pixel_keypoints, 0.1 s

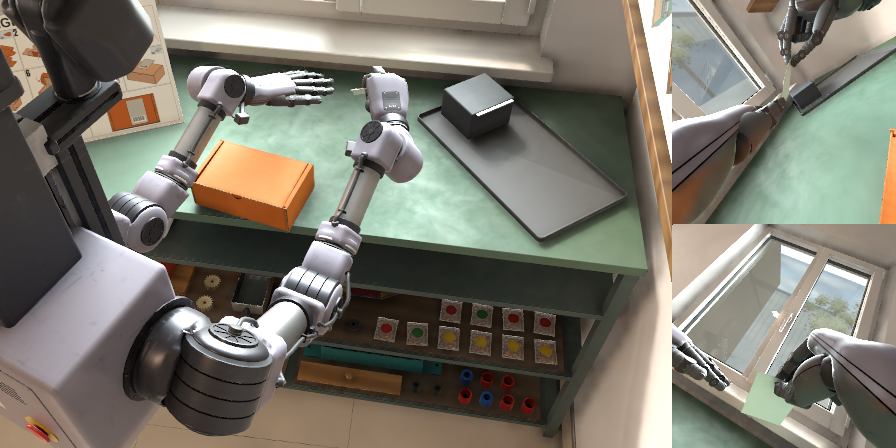R 67 -275 1384, -15 -30 94, -1 -95 -30, 0, tips 15 42 124, 21 52 125, 5 55 124, -12 43 56, -28 40 50. L -87 -231 1486, 36 49 80, -80 60 0, 28, tips 56 -104 74, 30 -140 101, 5 -153 103, -20 -144 98, -44 -122 85. Base. Camera 1866, -2 -65 -76

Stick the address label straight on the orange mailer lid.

R544307500531304500531289500t502508497i499493497m500497498r500499500l500500500 L435288500449352500469329500t501501500i500497496m500499499r500500500l500500501 B468557469
